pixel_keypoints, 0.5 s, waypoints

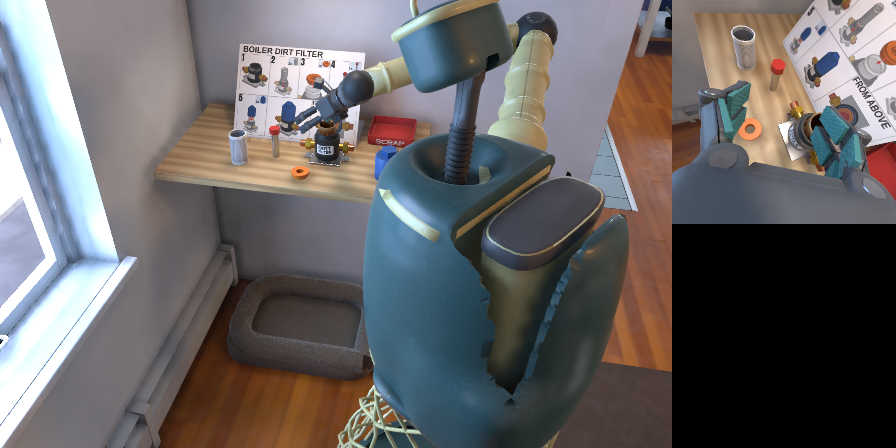R -67 -306 1747, -54 21 82, 69 -44 57, 88. Base. Camera 987, 0 -80 -60

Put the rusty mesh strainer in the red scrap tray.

R524311527487345522512324526 B500500500
